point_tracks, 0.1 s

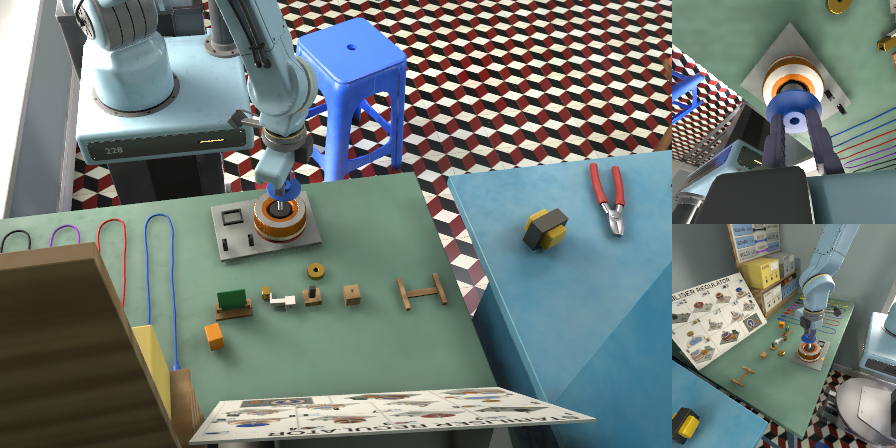R -85 -78 1027, -5 63 77, -30 73 -61, 22. Base. Camera 875, 5 -63 -78
0: (283.2, 122.6, 0.934)
1: (288.7, 168.3, 1.040)
2: (280.0, 185.3, 1.014)
base: (0.000, 0.000, 0.000)

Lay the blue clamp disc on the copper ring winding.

0: (279.7, 124.2, 0.938)
1: (283.2, 173.9, 1.037)
2: (279.0, 182.0, 1.024)
